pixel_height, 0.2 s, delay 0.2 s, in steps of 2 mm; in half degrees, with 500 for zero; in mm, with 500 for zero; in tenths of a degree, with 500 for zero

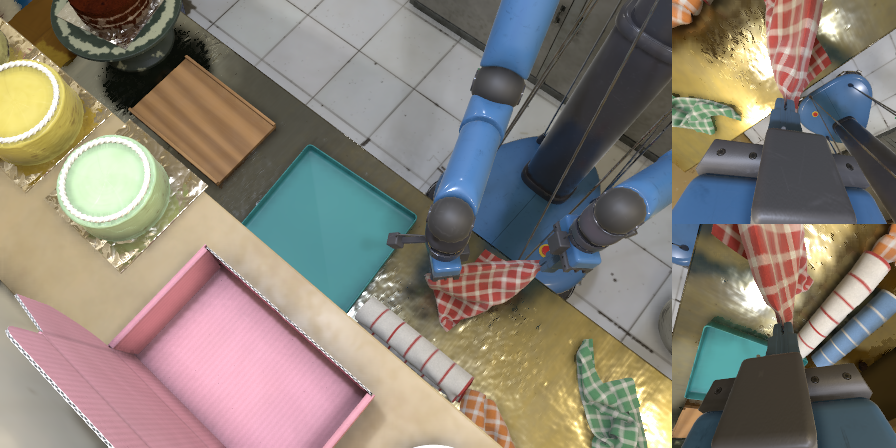R 141 1105 278, 1 99 -14, 9 -14 -99, 2. L 357 1099 289, -24 96 -14, -3 14 99, 2. Base. Camera 2078, -5 94 33, 100 5 0

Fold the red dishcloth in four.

R445252500487525501499 L560268501490523500501 B500500500
